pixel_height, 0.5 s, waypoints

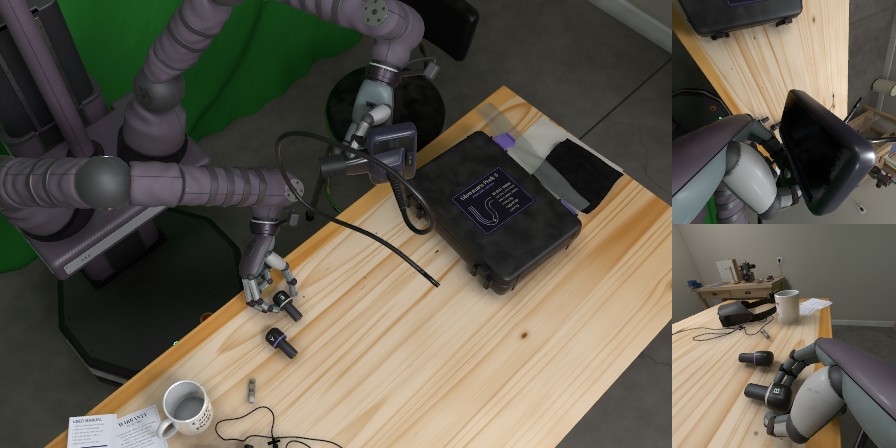R -109 1408 657, 45 75 -48, -73 1 -68, 37, tips 15 13 140, 24 66 141, 6 65 141, -9 32 70, -22 32 62. L 36 1014 740, -48 4 -88, -14 -99 3, 28, tips 15 -19 139, 17 -63 141, 4 -61 141, -12 -54 136, -27 -57 121. Camera 1428, 0 86 52, 100 -1 0

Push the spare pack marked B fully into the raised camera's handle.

R281298020500500500478t500511499i500492499m500493499r500501500l499500499 L353159414500500499485t496454482i502533484m501517492r501508496
